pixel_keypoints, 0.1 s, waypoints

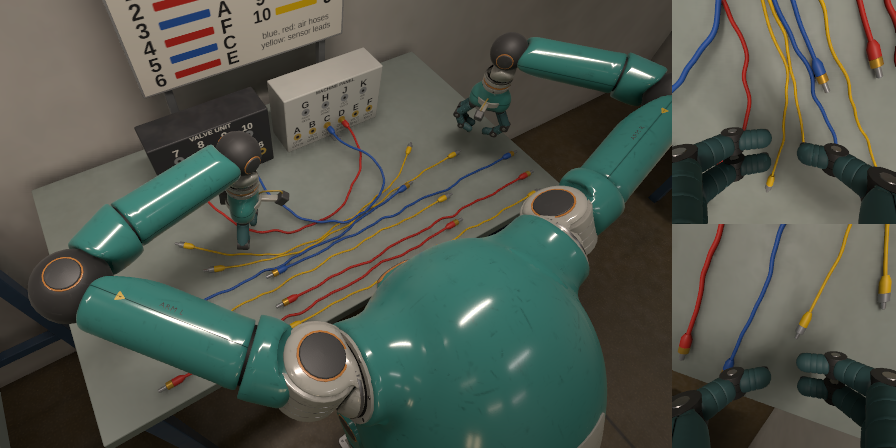R 348 -231 1079, 1 49 87, -88 -41 24, 21, tips 0 -20 130, 12 18 131, -12 19 131. L -182 16 893, -11 55 83, 2 84 -55, 21, tips 0 20 129, 12 -18 131, -12 -18 131. Base. Camera 850, 3 -56 -83

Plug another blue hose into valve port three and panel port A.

R670308509662367507649358508t500499500i500500500m500500500 L417471495421538493419509497t500500500i500500500m500500500 B500500500
